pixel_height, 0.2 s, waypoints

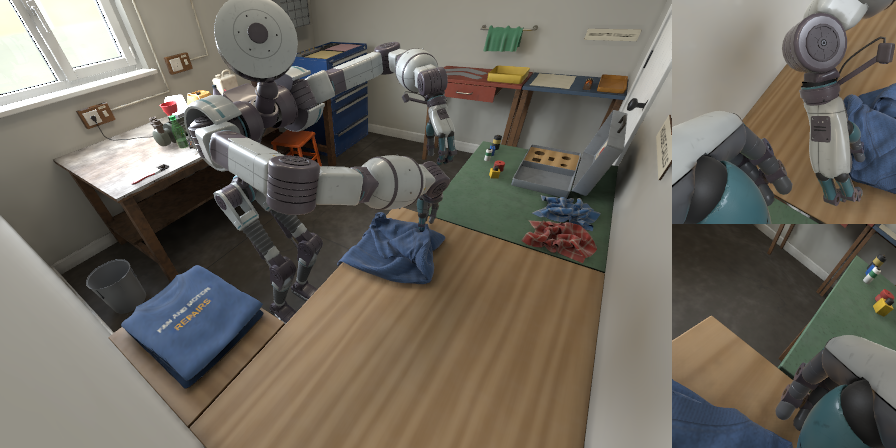R 267 748 895, -6 99 -12, 48 13 87, 48, tips 21 23 153, 30 92 155, 5 92 155. L 320 555 1033, 0 100 0, -30 0 95, 51, tips 21 -23 154, 30 -94 155, 5 -93 155. Base. Camera 797, -5 63 77, 100 8 0

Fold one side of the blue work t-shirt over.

R424222044493500504497t500502500i500498500m500498500 L436155242500500500499t500500500i500501500m500500500 B500500500
